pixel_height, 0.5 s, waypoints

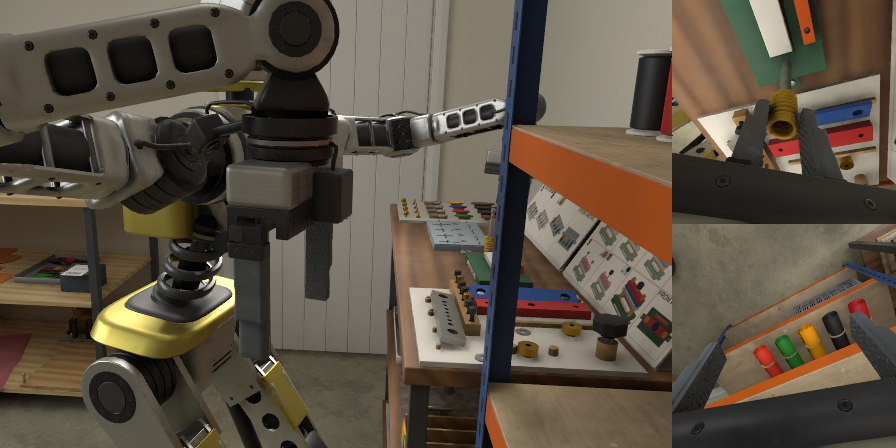R -33 178 432, 0 100 0, 33 0 94, 110. L 345 252 1115, -9 99 -13, 82 0 -57, 26. Base. Camera 399, 0 24 97, 100 -2 0

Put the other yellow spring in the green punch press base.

L508230113500500500474 B500500500
